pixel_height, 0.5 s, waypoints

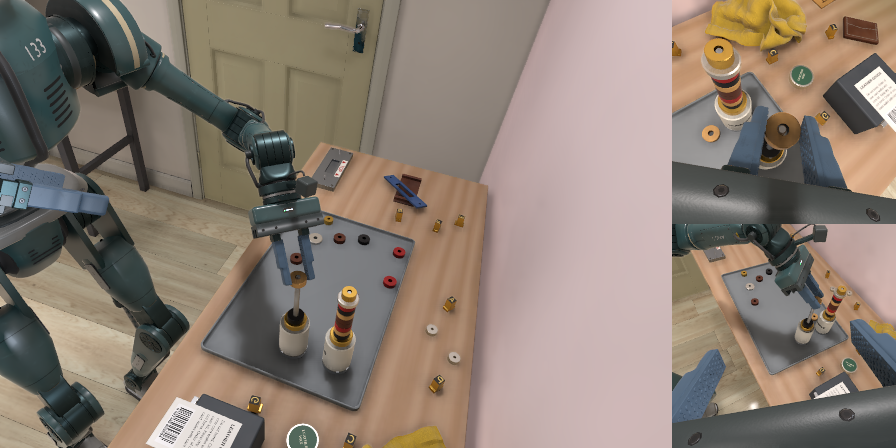R -264 329 395, 65 56 52, 73 -28 -62, 110. L -6 545 487, 28 70 -66, -92 0 -40, 29. Base. Camera 758, 7 66 75, 99 -10 0

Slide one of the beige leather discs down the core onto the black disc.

R070191428 L295304135500500500494
